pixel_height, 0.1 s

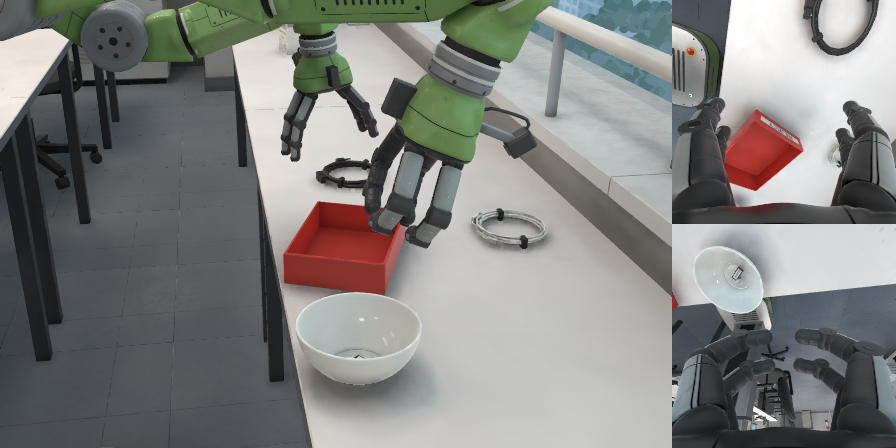R 51 316 678, -37 93 -3, 8 0 -100, 21, tips 18 -19 130, 18 19 130, -18 18 130, -18 -18 130. L -8 428 1275, 12 99 5, 88 -13 46, 126, tips 18 74 146, 18 -74 147, -18 -74 146, -18 74 146. Camera 565, 0 42 91, 100 -1 0

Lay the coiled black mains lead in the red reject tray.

R387228249500500500501t500500500i500500500m500500500r500500500 L336124149499481503500t500501499i500500500m500500500r500500500
